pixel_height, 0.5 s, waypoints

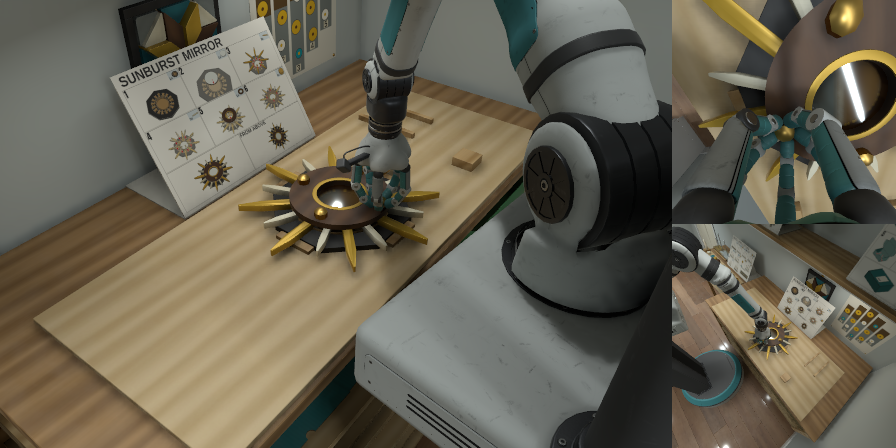R 91 679 937, 0 100 0, 23 0 97, 19, tips 0 -16 146, 15 -8 146, 14 12 146, -6 16 146, -16 -3 145. Base. Camera 743, 0 62 78, 100 -1 0

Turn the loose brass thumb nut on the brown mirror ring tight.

R379198064501589500485t501521486i474519478m472483479r508468478l531497479 B500500500
